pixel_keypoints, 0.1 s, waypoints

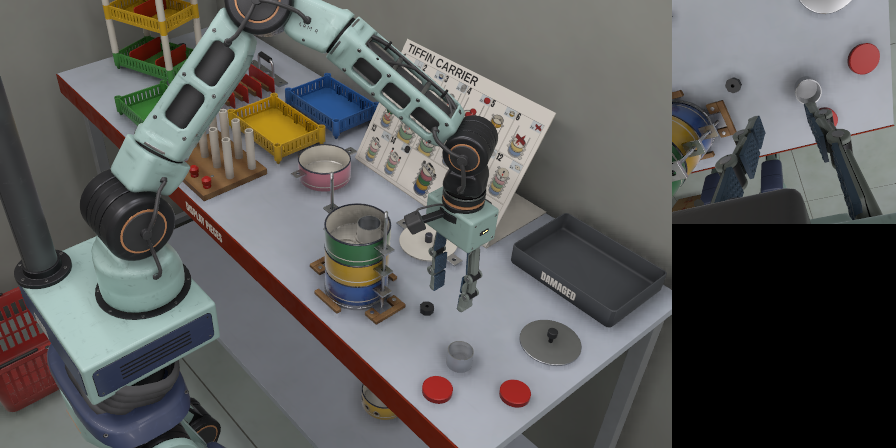R 190 105 1242, 0 77 64, 62 50 -61, 51. Base. Camera 1011, 0 -78 -63

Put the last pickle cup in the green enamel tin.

R633567511610626511642665509 B501501499
